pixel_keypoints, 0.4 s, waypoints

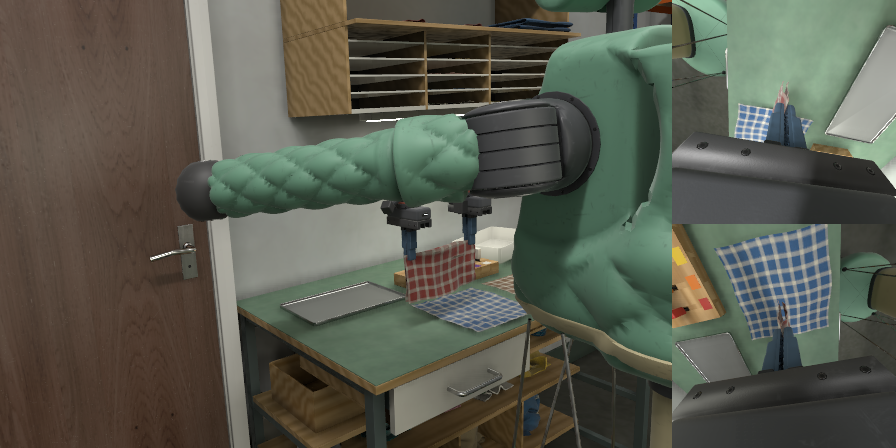R 357 42 1460, 5 98 19, 58 13 -81, 2. L 181 75 1341, 6 98 20, -58 -13 81, 3. Base. Camera 1346, -6 -98 -19

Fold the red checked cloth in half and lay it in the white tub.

R631456501629521498634523503 L571473500568543503576546498 B501401501
